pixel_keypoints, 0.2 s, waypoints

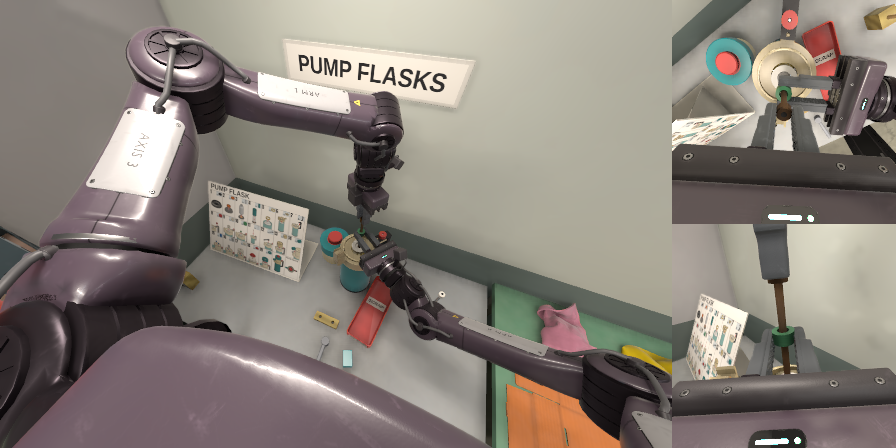R 77 30 674, -49 -68 55, 87 -38 31, 20. L 75 -18 618, 0 63 77, 49 68 -55, 16. Camera 845, 0 -63 -77

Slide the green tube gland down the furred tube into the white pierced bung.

R548561503517520503531509508 L531438498529493502523483494
